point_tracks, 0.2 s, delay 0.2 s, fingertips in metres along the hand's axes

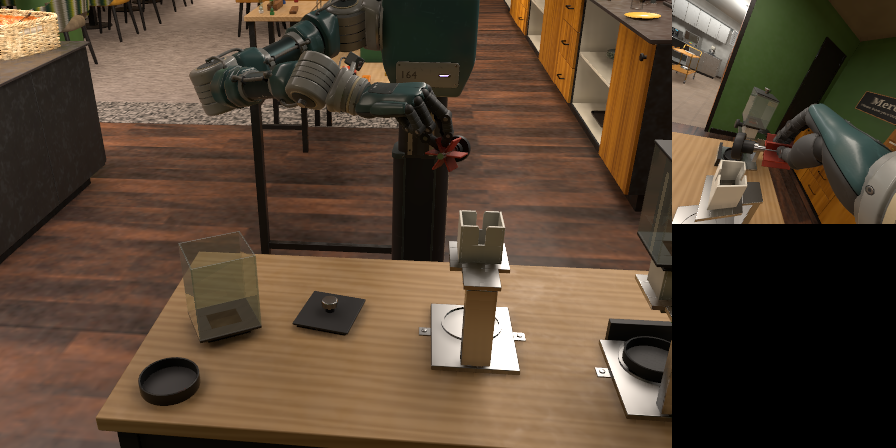R 163 -133 1062, 64 73 25, 66 -36 -66, 0, tips 12 41 123, 24 52 126, 7 55 125, -10 43 56, -22 42 50. Base. Camera 749, -2 -89 -45
0: (391.4, 79.1, 1.032)
1: (434.2, 141.4, 1.069)
2: (443.9, 135.7, 1.055)
3 thumb: (0.012, 0.041, 0.123)
4 index: (0.024, 0.052, 0.126)
5 middle: (0.007, 0.055, 0.125)
6 ring: (-0.010, 0.043, 0.056)
7 little: (-0.022, 0.042, 0.050)
base: (0.000, 0.000, 0.000)

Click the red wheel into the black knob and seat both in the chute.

0: (428.8, 137.5, 1.036)
1: (470.2, 177.1, 1.109)
2: (480.4, 172.3, 1.096)
3 thumb: (0.016, 0.058, 0.117)
4 index: (0.022, 0.045, 0.123)
5 middle: (0.006, 0.046, 0.120)
